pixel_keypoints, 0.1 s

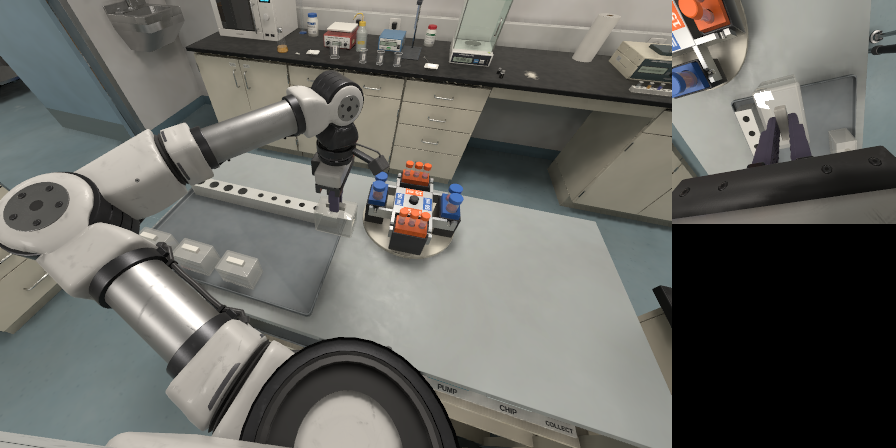R 0 -46 564, 0 65 76, -29 73 -62, 13. Base. Head 6 50. Camera 609, 0 -64 -77

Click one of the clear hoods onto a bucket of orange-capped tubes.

R520372527518440517516448532 B500500500
